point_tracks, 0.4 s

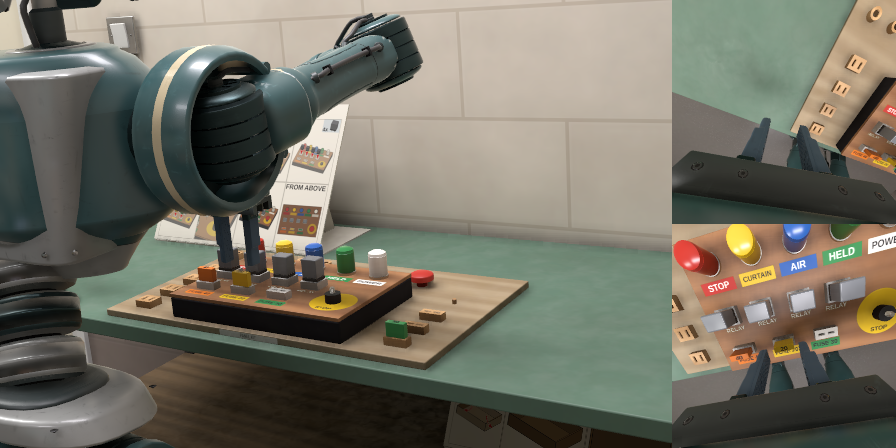R -147 48 1498, 9 96 26, 83 7 -55, 41. L -395 -29 1671, 9 96 25, 91 3 -40, 38. Base. Camera 530, -9 -96 -26
0: (229.8, 178.2, 1.467)
1: (223.6, 252.6, 1.515)
2: (254.6, 256.2, 1.481)
10: (93.3, 137.1, 1.640)
11: (117.8, 206.6, 1.659)
12: (90.0, 206.0, 1.682)
base: (0.000, 0.000, 0.000)

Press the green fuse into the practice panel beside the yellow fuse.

0: (248.9, 166.2, 1.436)
1: (242.1, 242.6, 1.484)
2: (274.1, 245.9, 1.451)
10: (93.3, 137.1, 1.640)
11: (117.7, 206.6, 1.659)
12: (90.0, 206.0, 1.682)
